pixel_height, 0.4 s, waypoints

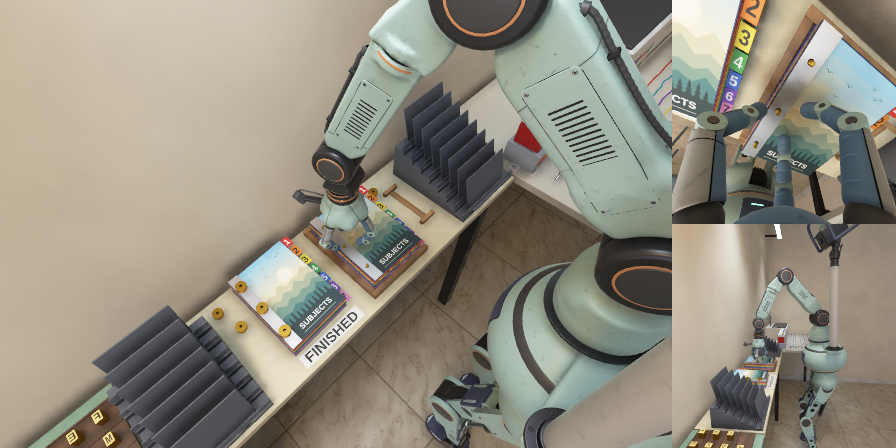R -25 723 465, -1 100 0, 71 0 70, 44, tips 0 -30 147, 26 15 146, -26 15 147. Base. Camera 803, -5 82 57, 100 6 0

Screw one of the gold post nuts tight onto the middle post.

R345234089500500500501t500500500i500500500m499500500 B500500500
